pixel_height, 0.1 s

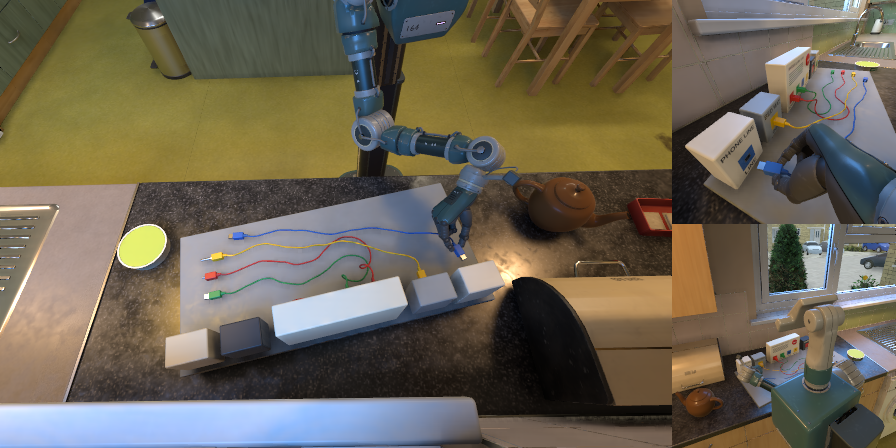R 275 701 300, 22 78 -58, -94 1 -34, 5, tips 15 32 124, 17 58 126, 7 45 62, -10 42 56, -22 42 51. Base. Camera 769, -2 89 46, 100 3 0

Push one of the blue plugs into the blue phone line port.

R455247064500510501495t502514495i502486494m500500500r500500500l500500500 B500500500
